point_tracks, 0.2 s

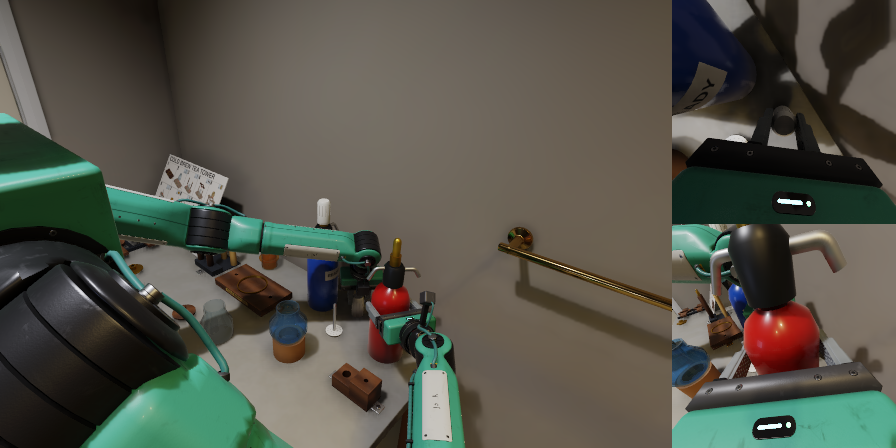R 127 192 877, -28 -28 92, 96 -10 26, 89. L 63 214 1042, -5 73 68, 100 -1 8, 33. Base. Camera 700, 3 -90 -44
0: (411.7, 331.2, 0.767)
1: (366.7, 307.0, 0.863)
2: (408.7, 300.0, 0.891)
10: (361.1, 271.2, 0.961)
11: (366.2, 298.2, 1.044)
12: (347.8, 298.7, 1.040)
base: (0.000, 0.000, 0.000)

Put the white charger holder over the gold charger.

0: (411.8, 331.0, 0.766)
1: (370.2, 306.2, 0.865)
2: (405.7, 300.4, 0.889)
10: (361.2, 271.2, 0.961)
11: (364.1, 298.2, 1.044)
12: (350.0, 298.6, 1.040)
